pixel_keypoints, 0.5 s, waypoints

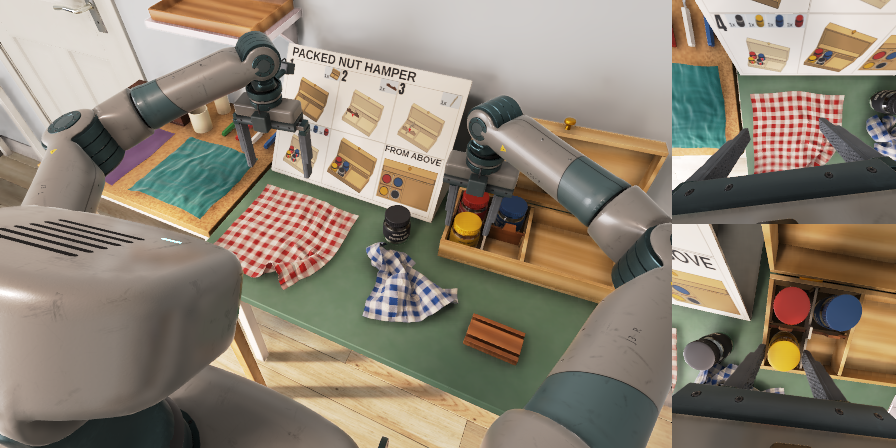R 281 -2 931, 5 66 75, 92 27 -30, 68. L -128 -132 986, 5 66 75, 94 22 -26, 128. Base. Camera 1569, -5 -66 -75

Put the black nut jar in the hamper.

R616410479587467483629483481 L434345500473420500414403500 B500500500
